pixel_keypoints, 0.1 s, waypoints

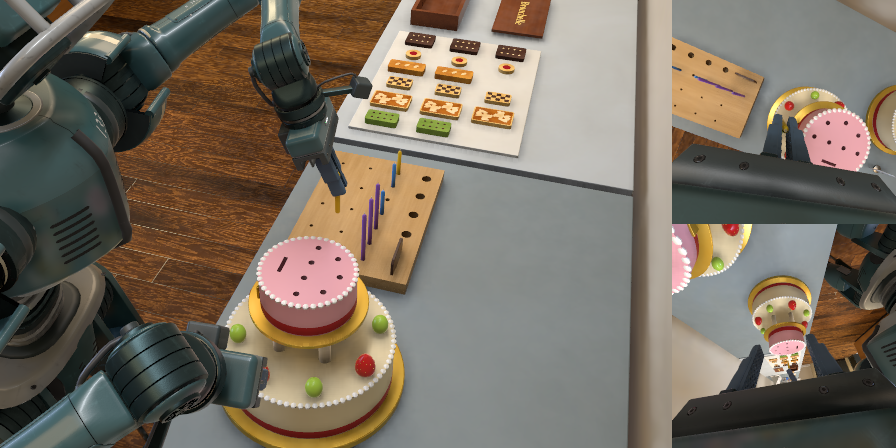R -113 155 780, 12 20 97, -98 -13 15, 60. L 2 -58 1092, 36 73 58, -12 65 -75, 7. Base. Camera 1822, 0 -75 -66

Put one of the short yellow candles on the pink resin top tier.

R356720500428730500355711500 L450358438479476437485460435 B500500500
